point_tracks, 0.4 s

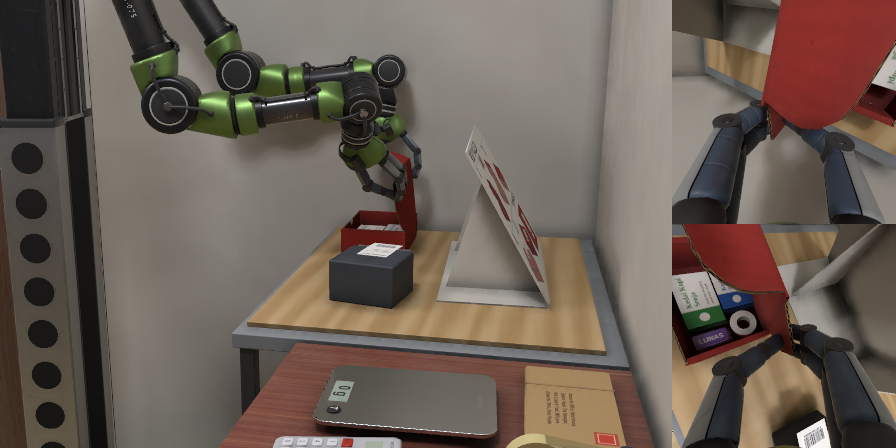R 119 -64 1629, 58 67 47, 78 -27 -57, 0, tips 0 -7 144, 12 7 146, -12 7 146. L 169 -115 1841, 48 87 8, -87 47 14, 0, tips 0 6 144, 12 -8 146, -12 -8 147. Base. Camera 468, 0 -97 -23
0: (360.5, 149.3, 1.573)
1: (389.8, 193.0, 1.635)
2: (397.9, 190.1, 1.624)
3: (0.000, -0.007, 0.144)
4: (0.012, 0.007, 0.146)
5: (-0.012, 0.007, 0.146)
10: (383.8, 126.6, 1.832)
11: (405.1, 174.9, 1.843)
12: (412.9, 170.7, 1.840)
13: (0.000, 0.006, 0.144)
14: (0.012, -0.008, 0.146)
15: (-0.012, -0.008, 0.147)
base: (0.000, 0.000, 0.000)

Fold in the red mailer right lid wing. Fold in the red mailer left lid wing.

0: (348.7, 149.7, 1.595)
1: (382.2, 192.9, 1.647)
2: (388.4, 191.7, 1.630)
3: (0.000, 0.015, 0.130)
4: (0.012, -0.013, 0.136)
5: (-0.012, -0.012, 0.136)
10: (374.2, 129.7, 1.817)
11: (397.9, 176.7, 1.838)
12: (404.7, 171.9, 1.843)
13: (0.000, -0.016, 0.130)
14: (0.012, 0.011, 0.136)
15: (-0.012, 0.014, 0.135)
